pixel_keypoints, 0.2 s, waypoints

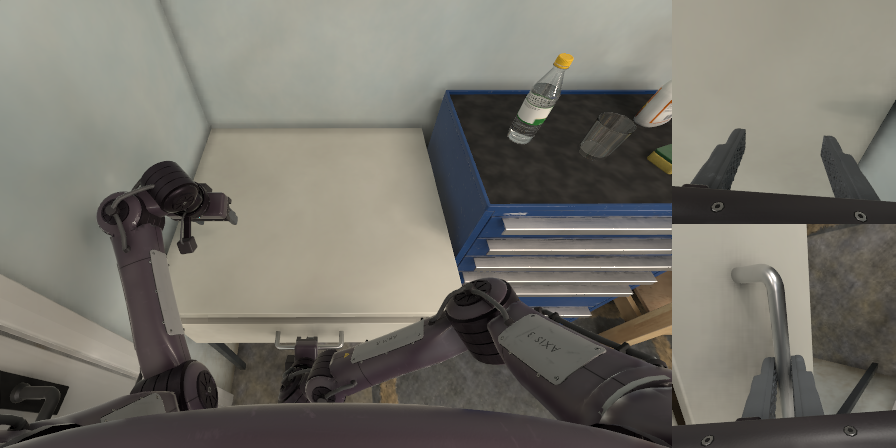R -64 302 782, -1 -7 100, 0 100 7, 12. L -271 -10 716, 0 24 97, -100 0 0, 66. Base. Head 0 54. Camera 1519, 0 -58 -81

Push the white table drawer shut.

R470713506474668505474682505 L358468500 B501500500 E502499
